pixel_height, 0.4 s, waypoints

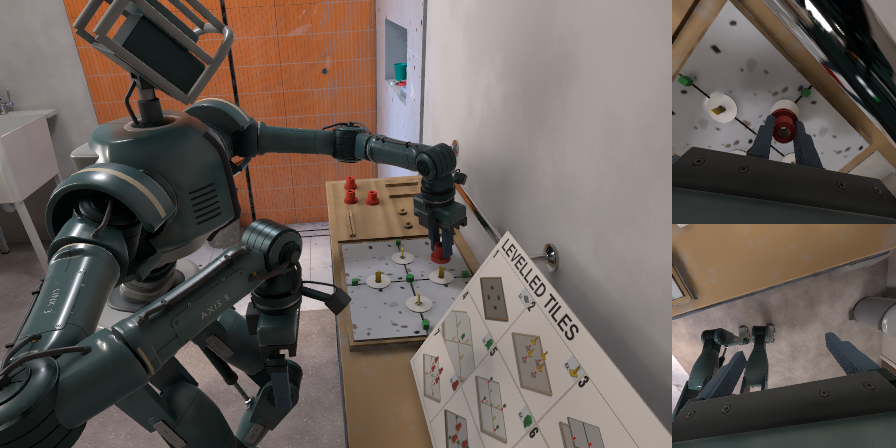R -98 507 519, -1 100 0, 1 0 -100, 110. L 204 536 891, 12 99 7, 55 0 -84, 26. Base. Camera 635, -2 46 89, 100 5 0

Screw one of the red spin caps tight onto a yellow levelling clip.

R286367129 L442252088500500500491 B500500500
